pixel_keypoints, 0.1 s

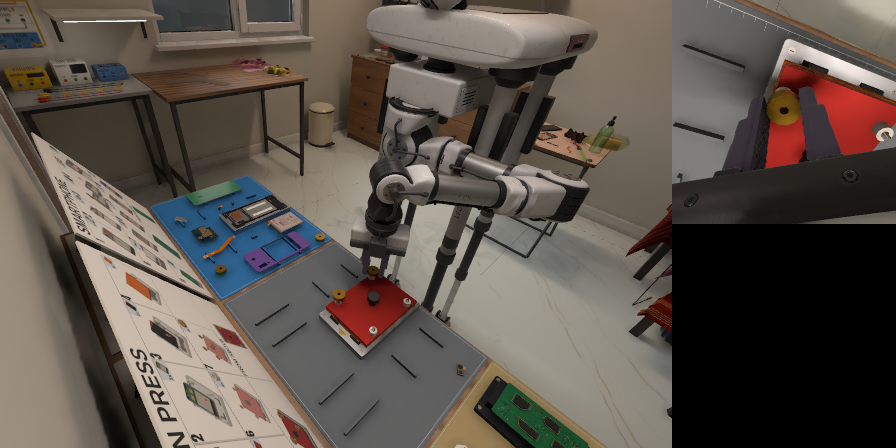R 82 99 692, -6 78 62, 97 18 -14, 25. Base. Camera 556, 7 -79 -61

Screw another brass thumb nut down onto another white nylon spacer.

R544503501529559509543573491 B500500500
